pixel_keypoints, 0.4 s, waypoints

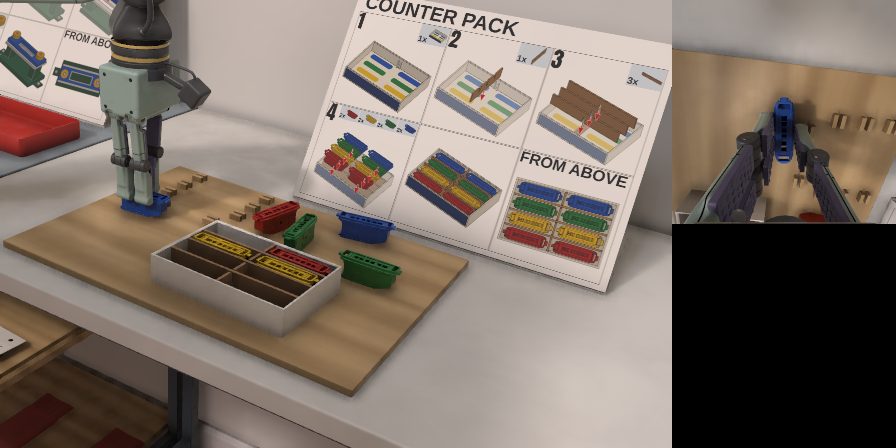R -233 -50 897, -10 89 44, 38 -37 85, 19. Camera 1236, 10 -90 -43

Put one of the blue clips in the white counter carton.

R307260486302412496313404478
